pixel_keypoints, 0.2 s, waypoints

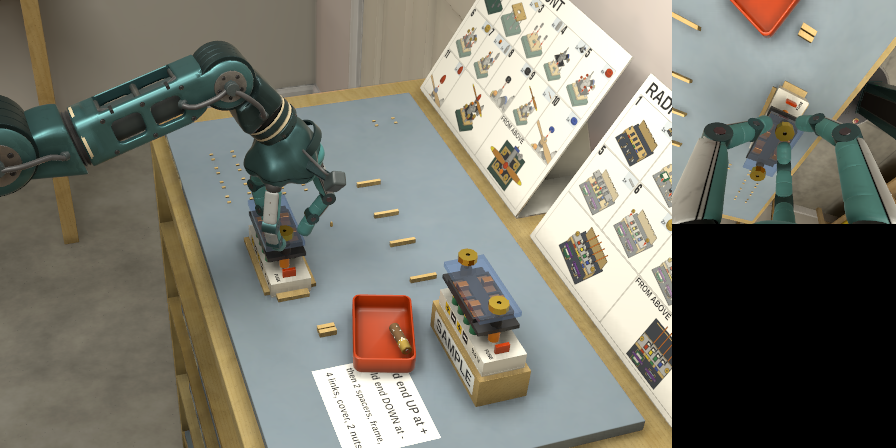R -66 5 1305, -2 80 61, -97 13 -20, 32, tips 0 -25 152, 21 12 153, -21 12 152. Base. Camera 1737, 2 -80 -61

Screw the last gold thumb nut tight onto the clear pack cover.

R446390500467502500428510500t500500500i500500500m500500500 B500500500
